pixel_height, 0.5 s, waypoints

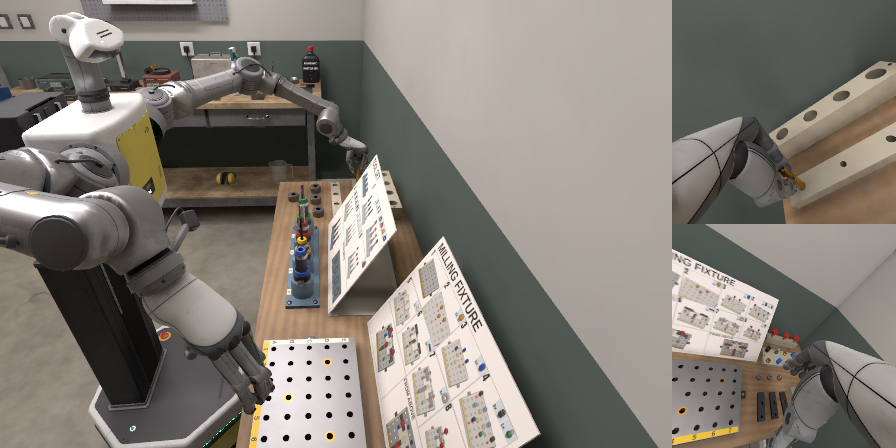R -143 441 323, 0 100 0, 86 0 -51, 104, tips 9 -10 133, 25 112 135, 7 113 135, -11 113 131. L 92 665 1406, 6 100 1, -99 6 -15, 3, tips 16 -35 135, 17 -60 137, 7 -47 80, -11 -44 71. Base. Camera 735, 0 55 84, 100 0 0

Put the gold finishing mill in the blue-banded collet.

R226366294 L357167085500500500498t501485495i502514494m500500495r500500495 B500500500
